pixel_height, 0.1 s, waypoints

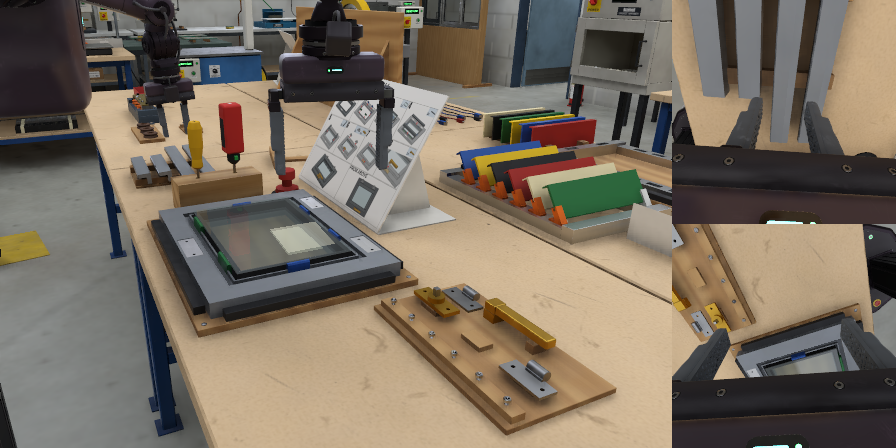R -5 185 658, 0 100 0, -98 0 -18, 110. L -397 319 1418, 7 100 3, 91 -7 40, 41. Base. Camera 452, 0 37 93, 100 0 0

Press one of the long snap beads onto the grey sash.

R331160267501500501500 L175129133500501500499 B500499500
